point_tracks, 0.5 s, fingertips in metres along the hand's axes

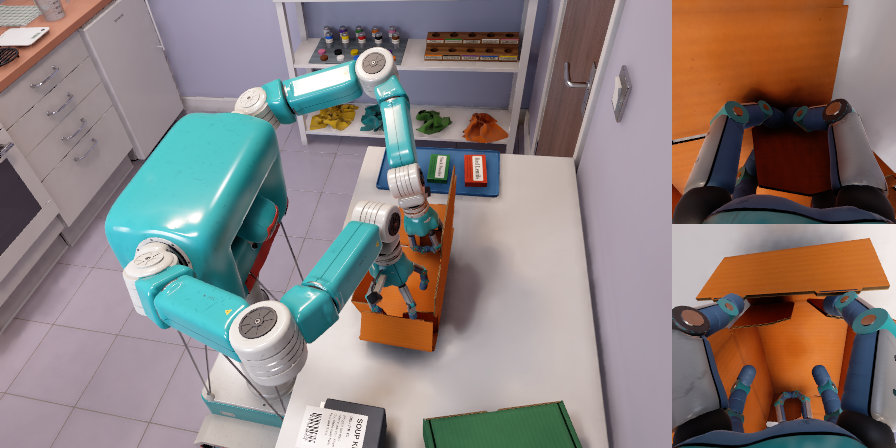R 130 147 1049, 28 71 65, -37 -54 76, 88, tips 0 -51 122, 51 0 124, 0 50 123, -50 0 124. L 232 57 1273, 37 71 60, 83 -54 13, 3, tips 0 10 117, 8 0 115, 0 -7 115, -7 0 117. Base. Camera 973, -11 -70 -71
0: (386.8, 256.0, 0.971)
1: (412.3, 314.0, 1.008)
2: (387.6, 279.2, 1.090)
3 thumb: (0.000, -0.051, 0.122)
4 index: (0.051, 0.000, 0.124)
5 middle: (0.000, 0.050, 0.123)
6 ring: (-0.050, 0.000, 0.124)
10: (416.7, 210.9, 1.201)
11: (434.0, 243.9, 1.274)
12: (426.4, 249.1, 1.271)
13 thumb: (0.000, 0.010, 0.117)
14 index: (0.008, 0.000, 0.115)
15 middle: (0.000, -0.007, 0.115)
16 ring: (-0.007, 0.000, 0.117)
base: (0.000, 0.000, 0.000)

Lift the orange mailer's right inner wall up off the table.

0: (386.1, 260.2, 0.986)
1: (413.5, 311.6, 1.029)
2: (389.9, 287.9, 1.094)
3 thumb: (0.000, -0.043, 0.124)
4 index: (0.042, 0.000, 0.123)
5 middle: (0.000, 0.041, 0.123)
6 ring: (-0.042, 0.000, 0.123)
10: (416.7, 215.3, 1.212)
11: (432.8, 248.0, 1.286)
12: (426.2, 252.4, 1.283)
13 thumb: (0.000, 0.001, 0.113)
14 index: (-0.007, 0.000, 0.108)
15 middle: (0.000, 0.006, 0.108)
16 ring: (0.006, 0.000, 0.107)
